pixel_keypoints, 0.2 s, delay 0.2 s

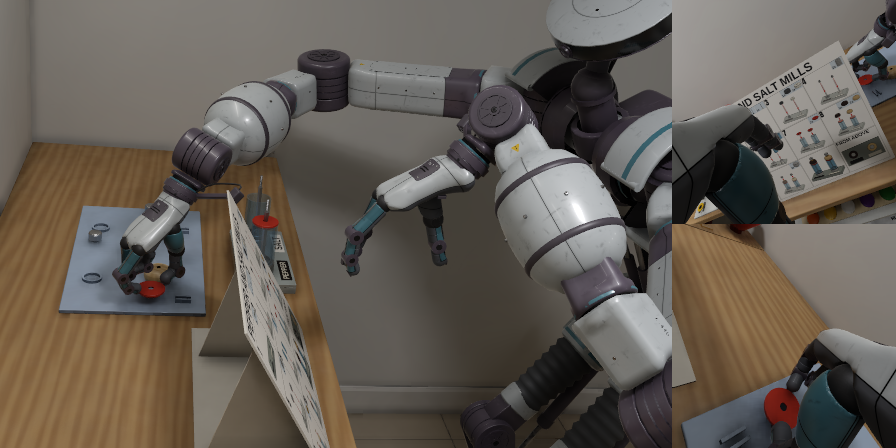R -332 113 1517, -13 90 42, -69 22 -69, 25, tips 25 27 134, 25 89 135, 9 54 87. L 89 49 1262, -13 90 42, 94 -2 33, 119, tips 22 14 152, 30 -130 154, 6 -130 154. Base. Camera 809, 13 -90 -42

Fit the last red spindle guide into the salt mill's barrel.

R336425501339515498325521505t500504499i501495499m500500495 L572437500 B500500500
